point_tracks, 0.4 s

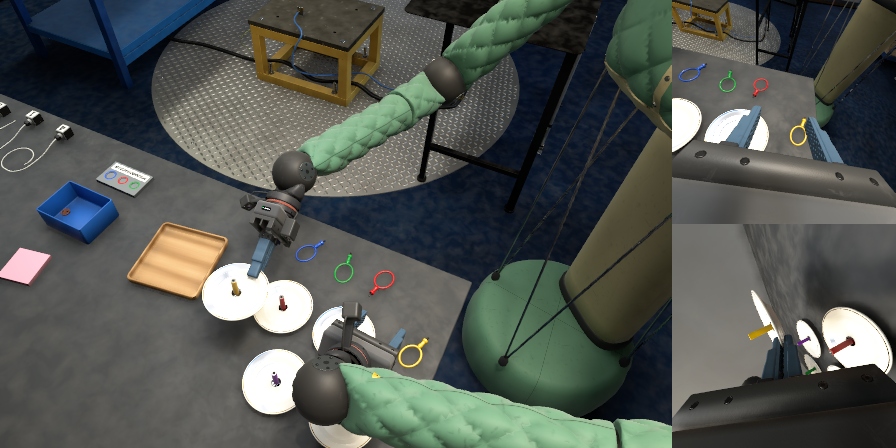R -149 88 932, -32 90 -28, 21 36 91, 3. L 74 174 850, 43 -22 88, 87 38 -33, 62. Camera 887, 0 -63 -77
0: (277.8, 212.5, 0.965)
1: (252.6, 269.1, 0.922)
2: (256.9, 272.4, 0.942)
10: (350.7, 358.8, 0.745)
11: (401.3, 337.2, 0.837)
12: (357.6, 315.6, 0.864)

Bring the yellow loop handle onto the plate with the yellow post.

0: (277.9, 212.4, 0.966)
1: (252.8, 269.1, 0.923)
2: (256.7, 272.1, 0.941)
10: (361.1, 366.9, 0.774)
11: (419.6, 359.1, 0.848)
12: (383.6, 327.2, 0.886)
